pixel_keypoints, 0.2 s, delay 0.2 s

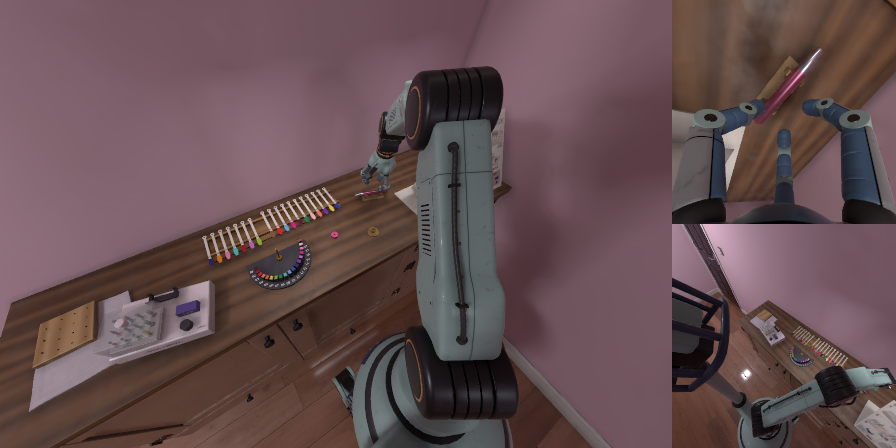R 155 -160 863, -4 48 88, -38 -82 43, 45, tips 0 -33 147, 28 16 147, -23 14 150. Base. Head -31 52. Camera 645, 0 -62 -78

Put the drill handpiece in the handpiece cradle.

R546405505542446508535430502t500500500i500500500m508496499 B500500500
